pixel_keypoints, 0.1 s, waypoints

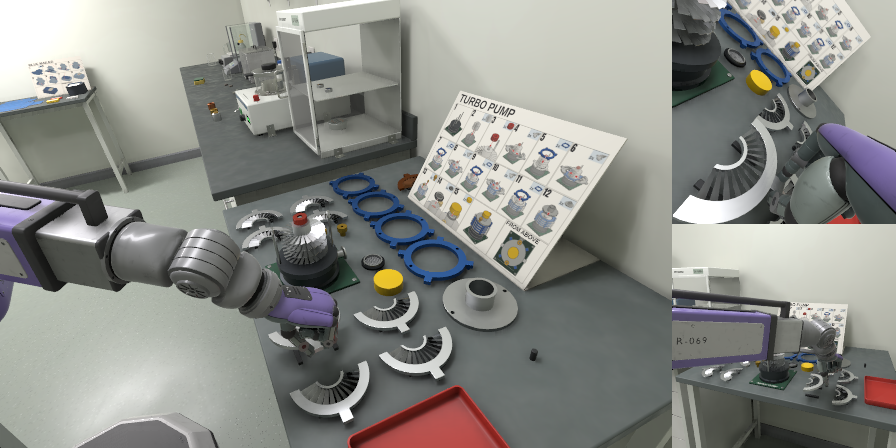R -28 188 567, 15 89 43, 92 -28 26, 0, tips 15 35 121, 16 59 122, 7 31 72, -8 29 65, -17 30 57. Base. Camera 516, -11 -84 -54

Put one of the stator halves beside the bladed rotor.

R464544476473648478485642478t507541475i509459476m500500499r500500498l500500500 B500501500
